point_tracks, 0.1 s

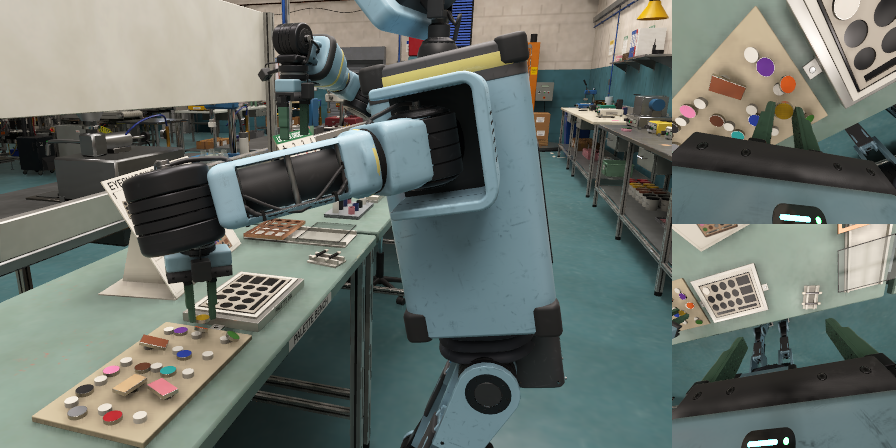R -97 -218 1228, 0 96 27, 31 -25 92, 110. L -244 163 945, 0 97 26, 93 -10 37, 25. Base. Camera 467, 0 -97 -26
0: (292.8, 78.7, 1.196)
1: (282.9, 133.9, 1.168)
2: (303.9, 128.9, 1.287)
10: (196.5, 249.6, 0.914)
11: (213.6, 310.2, 0.954)
12: (188.5, 314.2, 0.937)
base: (0.000, 0.000, 0.000)

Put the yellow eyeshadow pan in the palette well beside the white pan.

0: (292.7, 78.9, 1.197)
1: (282.8, 134.0, 1.169)
2: (303.8, 129.0, 1.288)
10: (201.8, 230.2, 0.960)
11: (217.7, 288.9, 0.999)
12: (194.9, 292.2, 0.983)
